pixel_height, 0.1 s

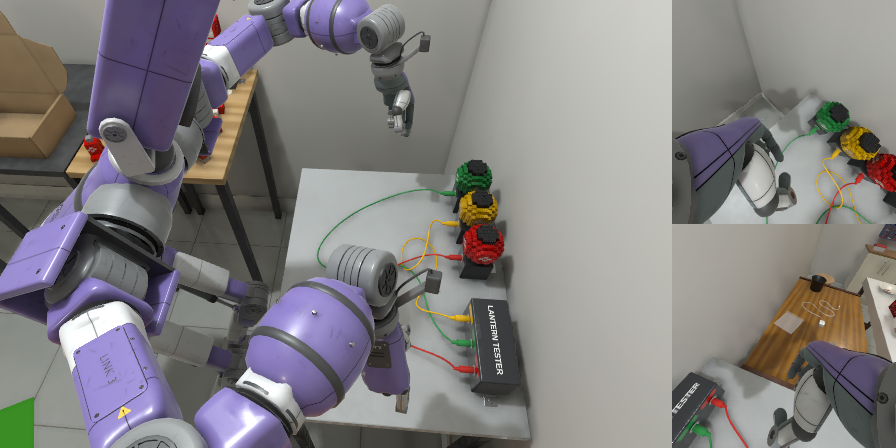R 94 653 195, 34 90 27, -7 31 -95, 30, tips 16 16 107, 16 78 108, 7 44 74, -10 40 66. L 131 621 665, 3 68 -73, -35 -68 -64, 9, tips 17 -30 106, 17 -65 108, 6 -43 74, -10 -40 66. Base. Camera 823, -2 81 58, 100 2 0

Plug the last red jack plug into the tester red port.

done
